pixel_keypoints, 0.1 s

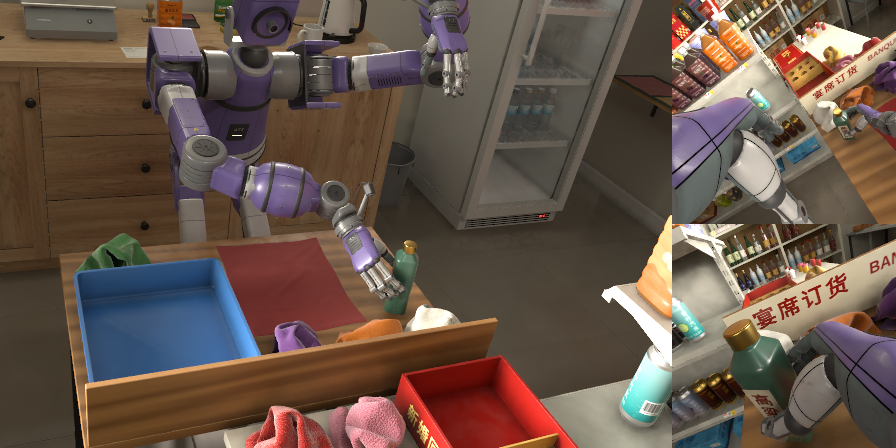R 133 115 1486, 72 62 31, -8 51 -86, 63, tips 15 9 125, 21 88 126, 4 86 125, -12 88 122. L 223 -316 1530, -16 84 52, -38 -54 75, 96, tips 15 12 123, 21 -106 124, 4 -106 125, -13 -107 122. Base. Camera 927, 16 -84 -52

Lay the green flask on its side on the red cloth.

R523529501562563503562598499t500497500i500499500m500501500r500500500 L612205500 B500500500
